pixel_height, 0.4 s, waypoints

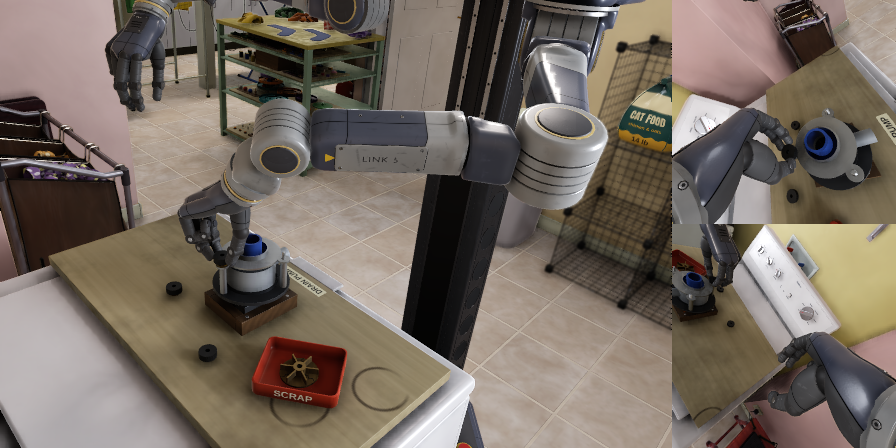R -313 294 923, 0 100 0, -30 0 -95, 46, tips 15 17 124, 23 77 125, 6 77 125, -10 40 66, -22 39 59. L -133 423 641, 0 100 0, 84 0 -54, 18, tips 15 -31 124, 24 -64 125, 7 -63 125, -10 -41 57, -21 -40 52. Base. Camera 567, 4 49 87, 100 -7 0

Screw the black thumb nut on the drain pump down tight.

R146097273500500500501t500500500i500500500m500501500r500500500l500500500 L222252143500588500485t501491497i499507498m500505498r499497499l500498498 B500500500
